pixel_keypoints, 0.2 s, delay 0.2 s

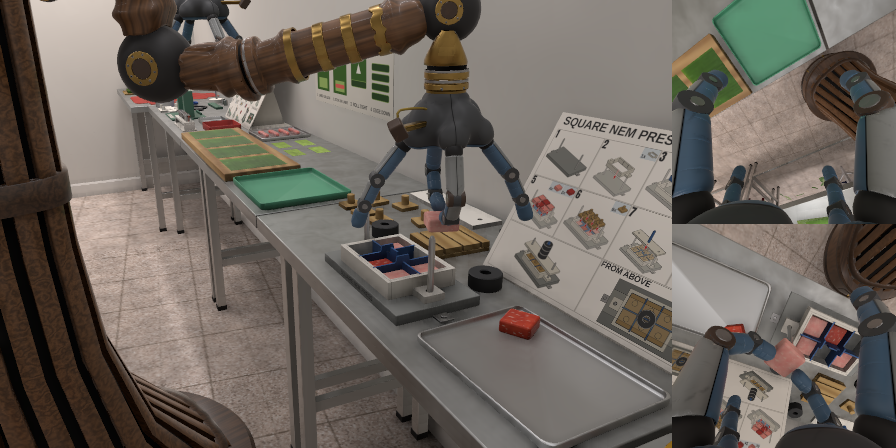R 155 -11 834, 3 94 33, -4 -33 94, 37, tips 0 -28 163, 122 0 174, 0 29 163, -122 0 174. L -316 -381 1382, 2 94 34, 63 25 -73, 195, tips 0 110 179, 110 0 179, 0 -110 179, -110 0 179. Base. Camera 424, -2 -94 -34

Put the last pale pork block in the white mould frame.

R561353591563471598555461576t500503498i500500500m500495497r499500500 L364186500391268500350262500 B500500500
